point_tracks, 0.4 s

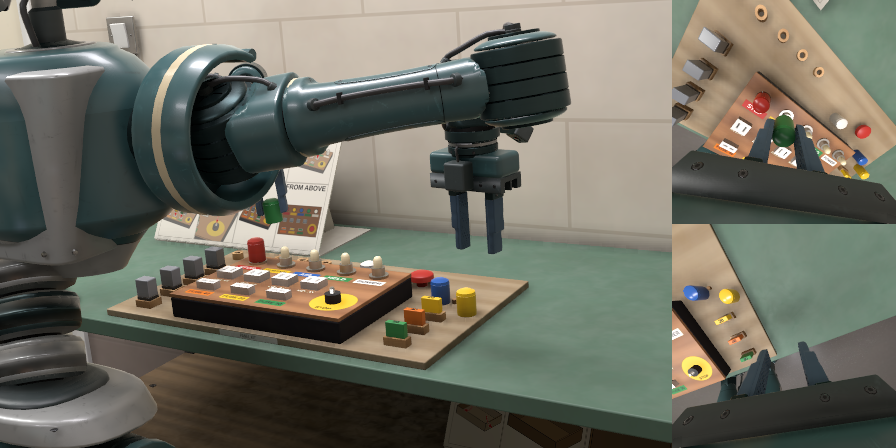R 187 23 1284, 9 96 25, 73 10 -68, 40. L -107 -29 1624, 17 96 22, 98 -14 -15, 28. Base. Camera 530, -9 -96 -26
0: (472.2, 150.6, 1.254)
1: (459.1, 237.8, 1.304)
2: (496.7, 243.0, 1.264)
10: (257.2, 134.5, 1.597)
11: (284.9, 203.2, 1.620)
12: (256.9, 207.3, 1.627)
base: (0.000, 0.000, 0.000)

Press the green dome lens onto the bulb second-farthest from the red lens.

0: (472.4, 150.6, 1.254)
1: (459.2, 237.8, 1.304)
2: (496.8, 243.1, 1.263)
10: (296.9, 145.1, 1.548)
11: (326.2, 215.6, 1.562)
12: (303.9, 219.2, 1.579)
